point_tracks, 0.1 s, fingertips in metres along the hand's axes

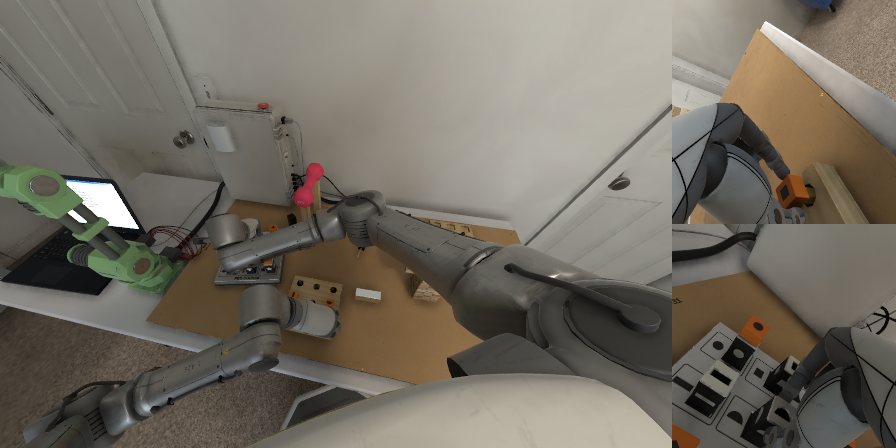R -289 74 773, 0 67 74, -2 -74 67, 11, tips 16 32 134, 17 70 135, 7 49 67, -11 47 60. L -31 270 612, 8 35 93, -98 -17 14, 17, tips 15 -27 134, 17 -75 135, 7 -47 80, -11 -43 71. Base. Head -18 48. Camera 701, 0 -67 -74
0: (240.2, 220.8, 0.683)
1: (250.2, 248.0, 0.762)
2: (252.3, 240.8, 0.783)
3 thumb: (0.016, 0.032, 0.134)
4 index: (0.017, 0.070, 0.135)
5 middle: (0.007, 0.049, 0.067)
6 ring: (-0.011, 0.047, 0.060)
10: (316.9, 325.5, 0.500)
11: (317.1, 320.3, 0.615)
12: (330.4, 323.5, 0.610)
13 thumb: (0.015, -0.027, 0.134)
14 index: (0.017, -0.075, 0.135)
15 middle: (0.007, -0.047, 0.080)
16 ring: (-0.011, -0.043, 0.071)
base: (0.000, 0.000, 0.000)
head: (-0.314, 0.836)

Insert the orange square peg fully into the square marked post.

0: (240.7, 222.0, 0.687)
1: (251.0, 247.6, 0.770)
2: (252.3, 243.0, 0.783)
3 thumb: (0.016, 0.048, 0.129)
4 index: (0.019, 0.054, 0.130)
5 middle: (0.007, 0.048, 0.067)
10: (316.9, 325.6, 0.500)
11: (317.1, 320.5, 0.615)
12: (330.3, 323.6, 0.610)
13 thumb: (0.015, -0.028, 0.134)
14 index: (0.017, -0.074, 0.135)
